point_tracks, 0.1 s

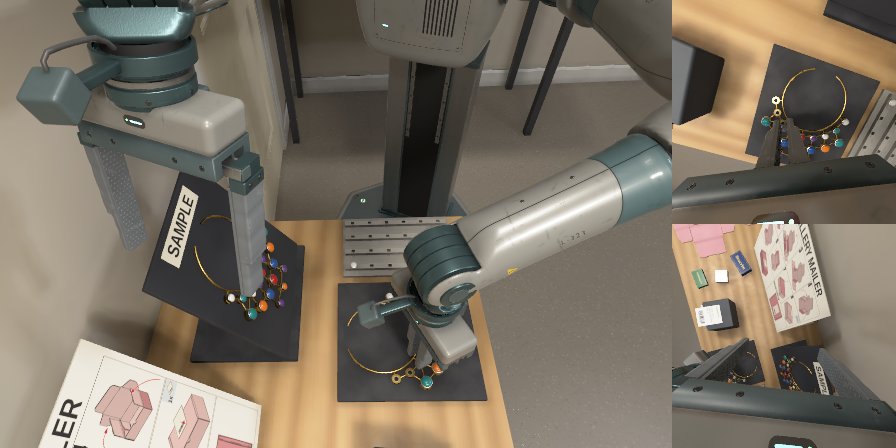R -142 31 423, -5 78 63, -92 -29 28, 128. L 130 202 675, 5 61 79, -43 -70 57, 11. Base. Camera 697, -5 -61 -79
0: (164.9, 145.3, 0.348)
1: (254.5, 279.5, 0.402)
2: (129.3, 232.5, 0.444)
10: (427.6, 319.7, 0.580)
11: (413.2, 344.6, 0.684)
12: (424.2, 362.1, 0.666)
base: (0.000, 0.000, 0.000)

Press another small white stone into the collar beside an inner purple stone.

0: (165.1, 144.7, 0.348)
1: (254.7, 279.0, 0.403)
2: (129.5, 232.0, 0.444)
10: (426.8, 322.3, 0.579)
11: (414.3, 350.3, 0.679)
12: (421.5, 361.8, 0.668)
